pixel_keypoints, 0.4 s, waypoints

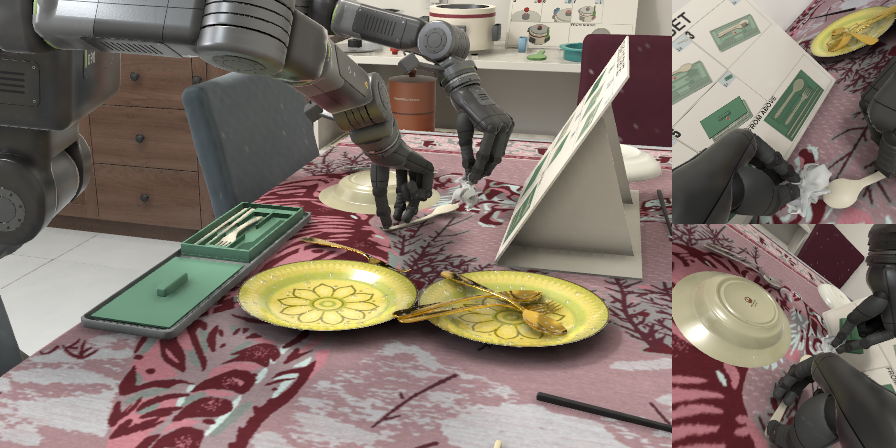R 91 -12 1377, 1 95 32, 64 -25 72, 24, tips 15 27 124, 24 66 126, 6 66 125, -10 41 66, -22 39 60. L 226 -81 1434, -5 96 27, -67 -23 71, 0, tips 19 -40 126, 25 -51 126, 6 -43 124, -10 -43 56, -22 -42 51. Base. Camera 1197, -1 -95 -32

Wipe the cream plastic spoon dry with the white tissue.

R558376501548495499566484502t500500500m501503502r500500500l500500500 L649306502637415502647419502t497487496i497508498m500501500r500500500l501501500 B500500500
